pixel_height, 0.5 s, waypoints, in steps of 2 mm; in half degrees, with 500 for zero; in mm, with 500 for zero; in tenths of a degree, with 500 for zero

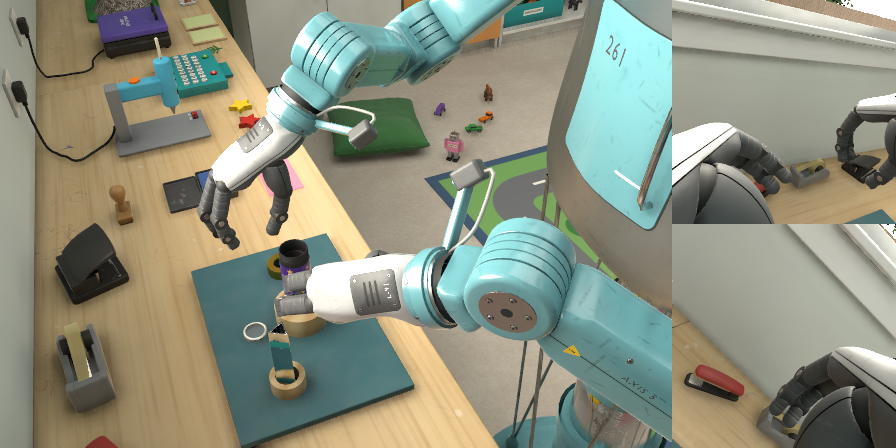R -127 464 578, -8 100 -2, -93 -8 -37, 34, tips 15 22 124, 24 71 125, 6 72 125. L -28 440 461, -20 64 74, 96 0 26, 60, tips 15 -10 125, 21 -85 126, 4 -85 125. Base. Camera 1536, -4 62 78, 100 6 0

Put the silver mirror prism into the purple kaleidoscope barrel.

R275307468501503490499t500500500i500499500 L339357488500500500501t500500500i500500500m500500500 B500500500
